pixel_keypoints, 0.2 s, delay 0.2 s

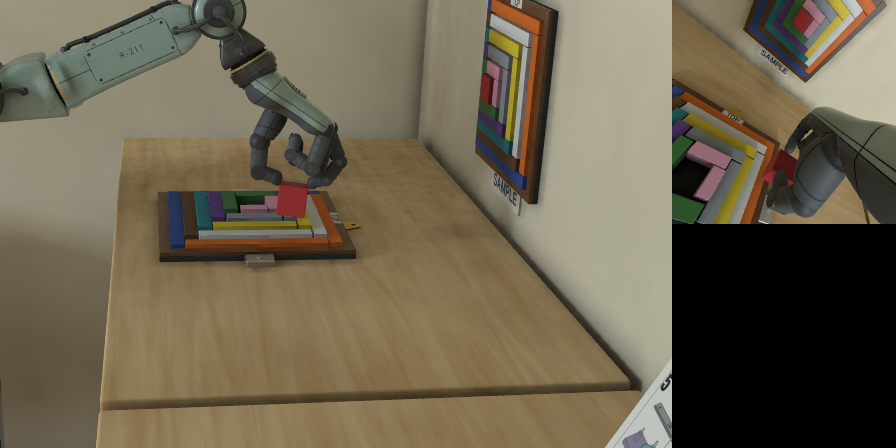R -58 -49 1512, -12 96 25, 99 11 5, 19, tips 22 29 129, 23 82 131, 8 54 77, -13 51 68. Base. Camera 542, 5 -94 -33

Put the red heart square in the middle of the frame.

R435297556418417553434420554t500507497i501493497m500500500r500500500 B500500500
